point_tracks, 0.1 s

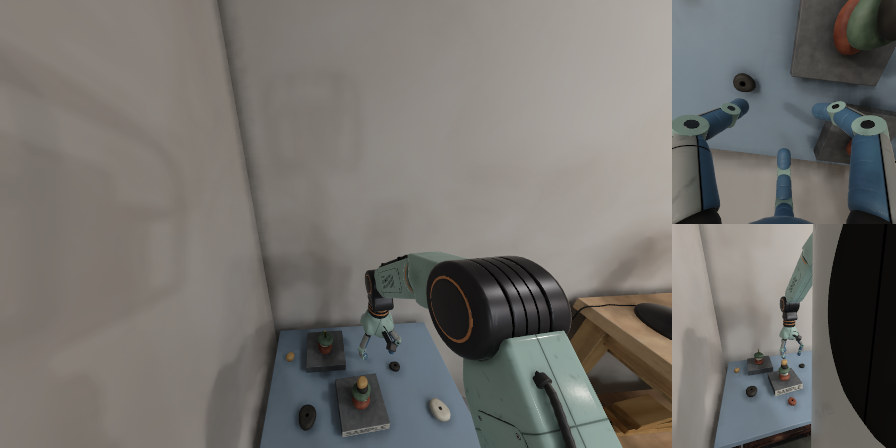R 119 380 700, -1 90 44, -96 -12 23, 76, tips 0 -53 147, 38 22 145, -36 21 144. Base. Camera 1535, 0 -90 -44
0: (376.3, 317.2, 0.648)
1: (388.6, 348.4, 0.689)
2: (357.8, 340.8, 0.712)
3: (0.000, -0.053, 0.147)
4: (0.038, 0.022, 0.145)
5: (-0.036, 0.021, 0.144)
base: (0.000, 0.000, 0.000)

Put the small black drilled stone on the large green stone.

0: (391.8, 324.6, 0.645)
1: (400.6, 354.5, 0.689)
2: (374.9, 348.6, 0.707)
3: (0.000, -0.043, 0.144)
4: (0.028, 0.016, 0.133)
5: (-0.029, 0.017, 0.135)
